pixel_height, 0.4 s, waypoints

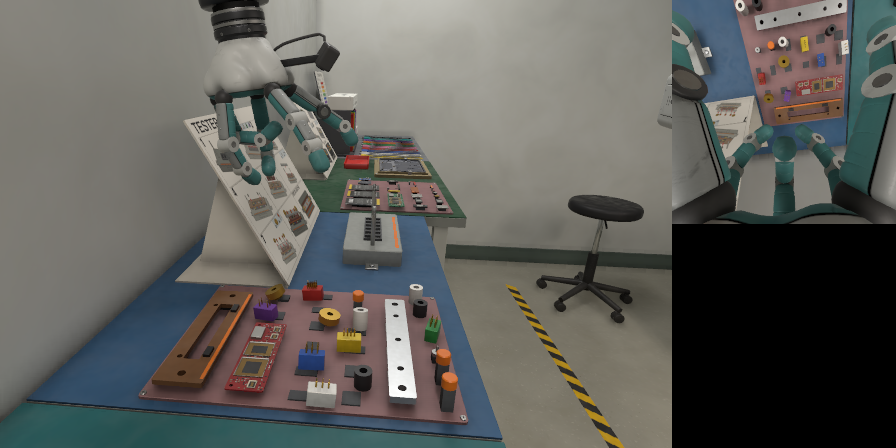R -86 107 525, 15 99 0, -92 14 -37, 92, tips 0 -118 127, 110 -36 130, 13 19 147, 13 -17 93, -21 -7 147. Camera 322, 1 32 95, 100 -2 0

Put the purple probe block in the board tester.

R261281055496501502501t500500500i501500499m500500500r500500500l500500500
